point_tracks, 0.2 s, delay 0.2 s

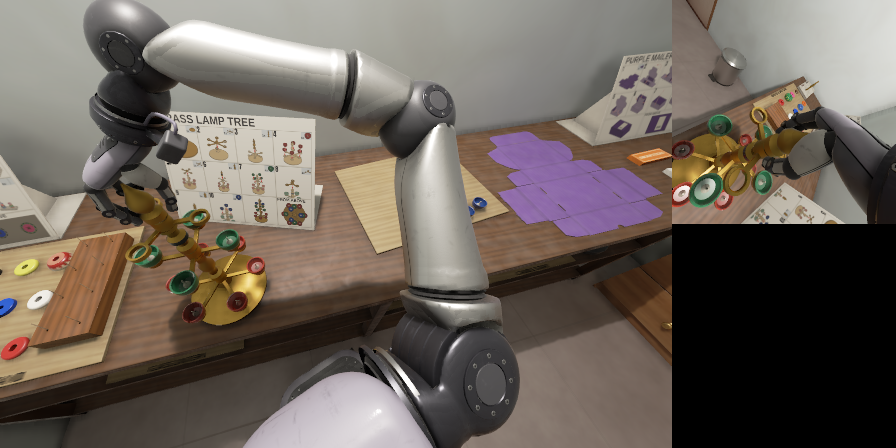R -265 -19 323, 1 58 81, -91 34 -23, 33, tips 13 16 104, 20 62 105, 5 61 105, -8 34 56. Base. Head -31 54. Camera 555, 0 -59 -81
0: (70.8, 134.6, 0.226)
1: (171.3, 203.9, 0.329)
2: (131.1, 215.7, 0.317)
3: (0.013, 0.016, 0.104)
4: (0.020, 0.062, 0.105)
5: (0.005, 0.061, 0.105)
6: (-0.008, 0.034, 0.056)
base: (0.000, 0.000, 0.000)
head: (-0.538, 0.941)

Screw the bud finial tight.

0: (70.8, 134.9, 0.226)
1: (164.6, 200.7, 0.334)
2: (135.5, 220.2, 0.312)
3: (0.013, 0.022, 0.104)
4: (0.020, 0.061, 0.105)
5: (0.005, 0.057, 0.105)
